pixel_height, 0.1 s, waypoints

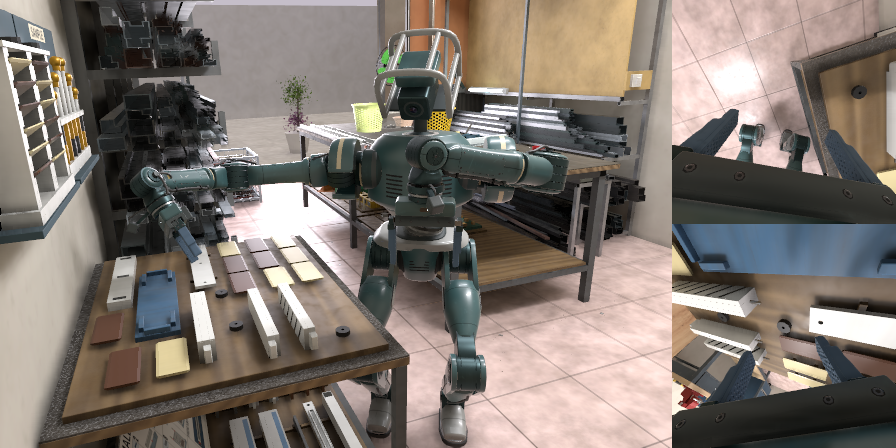R -359 414 1115, 53 81 -25, -36 49 79, 77. L 162 361 905, 0 100 0, -98 0 20, 110. Base. Camera 532, -1 30 95, 100 3 0

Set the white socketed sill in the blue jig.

R184254114511520503500 L423257172 B500499500
